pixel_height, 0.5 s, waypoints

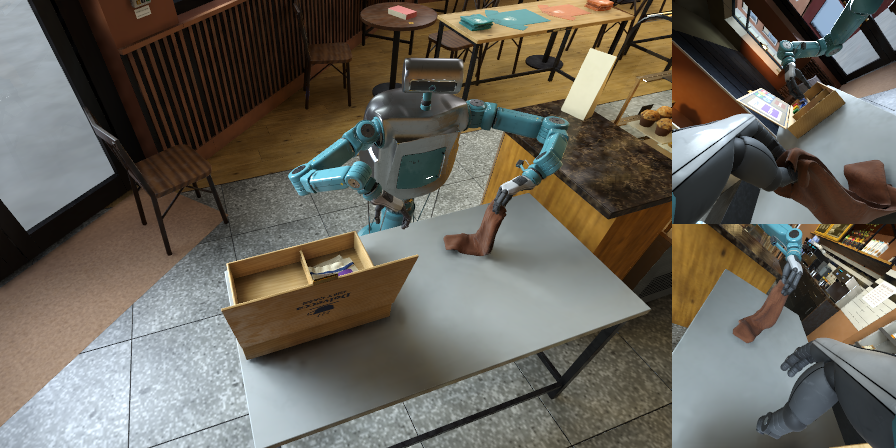R 172 955 970, 5 100 -1, 97 -5 -24, 72, tips 15 4 125, 21 90 125, 4 91 126. L 544 952 1025, -34 92 -21, 79 40 47, 2, tips 13 -34 125, 17 -51 125, 5 -51 126. Base. Camera 1162, -1 70 71, 100 2 0

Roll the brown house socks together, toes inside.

R390221207500500500499t500500500i500500500m500500500 L482198280496503508498t504476491i502515494m500507496 B500500500
